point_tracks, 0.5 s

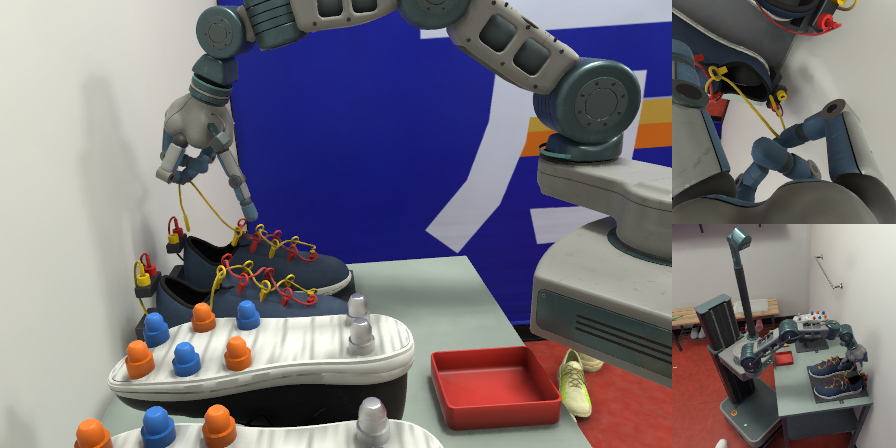R -253 -60 847, -38 82 43, -88 -46 10, 83, tips 0 -126 136, 7 0 129, 0 -24 98, -8 0 130. Base. Camera 433, -7 -94 -34
0: (200.0, 120.4, 0.795)
1: (207.2, 201.1, 0.842)
2: (153.5, 172.2, 0.852)
3: (0.000, -0.126, 0.136)
4: (0.007, 0.000, 0.129)
5: (0.000, -0.024, 0.098)
6: (-0.008, 0.000, 0.130)
base: (0.000, 0.000, 0.000)

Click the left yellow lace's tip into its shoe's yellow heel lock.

0: (206.4, 99.5, 0.778)
1: (215.6, 182.7, 0.826)
2: (154.7, 157.1, 0.821)
3: (0.000, -0.125, 0.136)
4: (-0.001, 0.000, 0.123)
6: (0.000, 0.000, 0.123)
